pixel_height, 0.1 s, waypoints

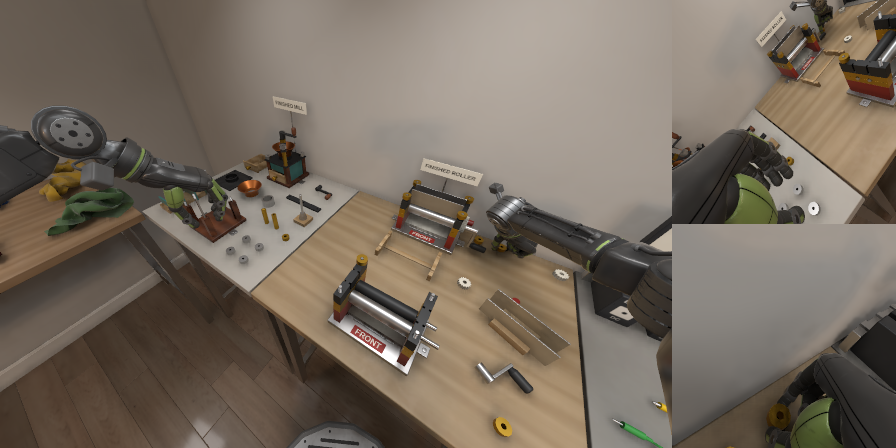R 511 534 478, 2 97 26, 100 0 -8, 11, tips 15 28 124, 15 63 125, 6 44 67, -10 41 60, -22 40 54. L -271 318 367, 0 100 -1, -81 0 -58, 30, tips 15 -24 125, 21 -69 126, 4 -69 126, -13 -69 122, -27 -71 109. Base. Camera 549, 0 67 74, 100 0 0

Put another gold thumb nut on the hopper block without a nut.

R504242036500500499489t500506499i501495499m500500500r500499501l501500501 L205217231501500500500t500500500i500499500r500501500l500500500 B500500500
